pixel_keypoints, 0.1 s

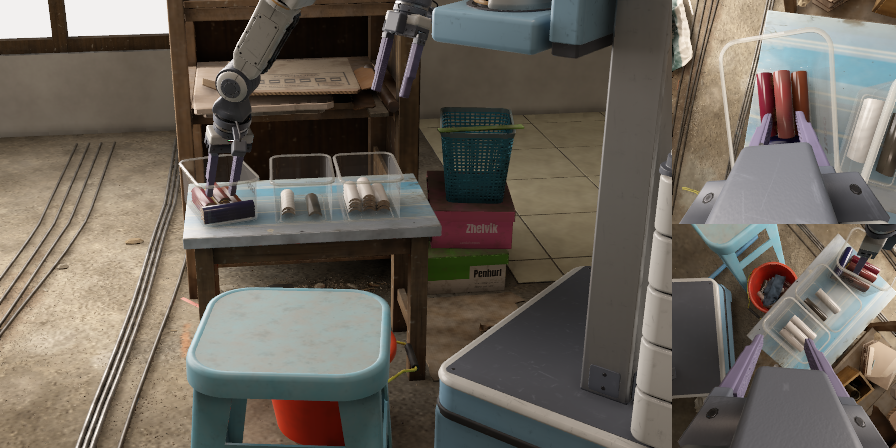R 102 -253 1822, -24 96 14, -68 -27 68, 60. L -222 -67 1895, -20 78 60, 92 -6 38, 34. Camera 1044, -1 -93 -38

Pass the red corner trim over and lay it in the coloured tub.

L393370500400446501370448499
